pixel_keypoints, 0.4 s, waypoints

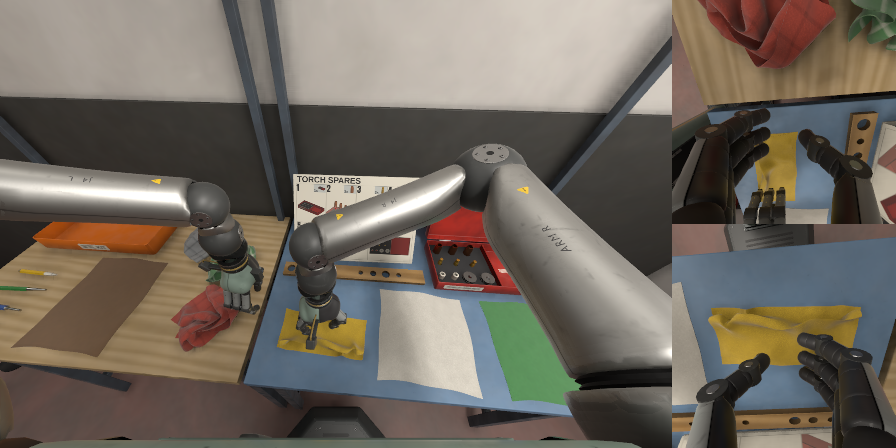R -36 258 580, 1 71 70, -100 -4 5, 31, tips 0 -25 145, 23 24 146, 0 24 147, -23 24 147. L -220 188 589, -1 71 70, 24 -68 69, 31, tips 0 26 145, 23 -24 146, 0 -23 146, -23 -24 146. Base. Head 0 45. Camera 672, 0 -70 -71

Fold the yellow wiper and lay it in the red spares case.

R500626467507649496486661460t500496500i500504500m500504499r500504499 L412578496432606492422638475t500504500i500496500m500495500r500496500 B500500500
